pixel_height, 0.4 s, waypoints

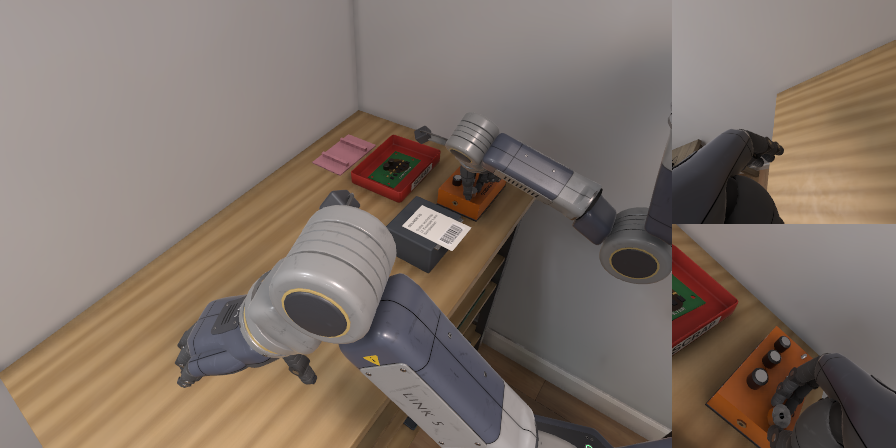R 243 625 696, 0 100 0, 56 0 83, 16, tips 14 31 124, 24 63 125, 6 63 125, -10 42 56, -22 42 51. L -123 420 212, 0 100 0, 96 0 -27, 96, tips 15 12 123, 21 -106 124, 4 -106 125, -13 -107 122, -28 -104 102. Base. Camera 697, -6 71 70, 100 9 0

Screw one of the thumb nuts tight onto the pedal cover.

R471189072500504500485t503514496i498492498m500493498r501500500l500500500 L256362277 B500500500
